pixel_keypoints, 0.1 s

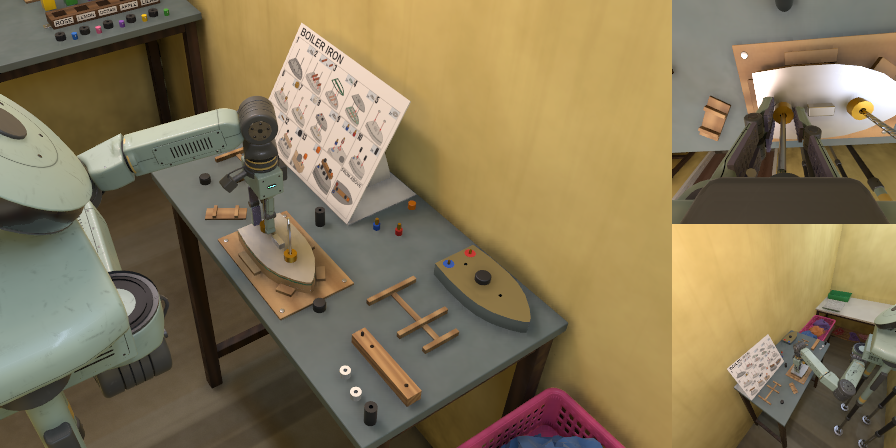R -144 -7 1444, -1 74 67, 49 59 -64, 25. Base. Camera 1023, 0 -75 -67

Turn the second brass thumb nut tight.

R426425501426485499433501502 B500500500
